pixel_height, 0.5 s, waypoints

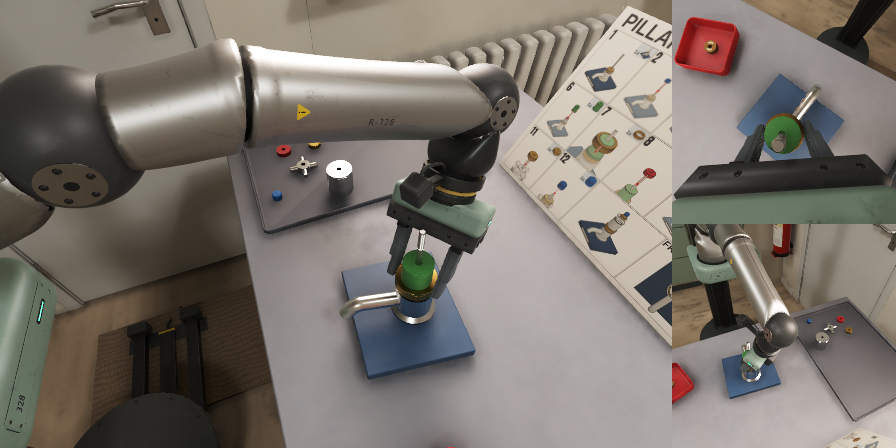R 68 432 268, -26 90 -35, -81 0 59, 54. Base. Camera 530, -7 76 64, 100 9 0

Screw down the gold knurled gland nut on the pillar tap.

R415275097500519500490 B500500500
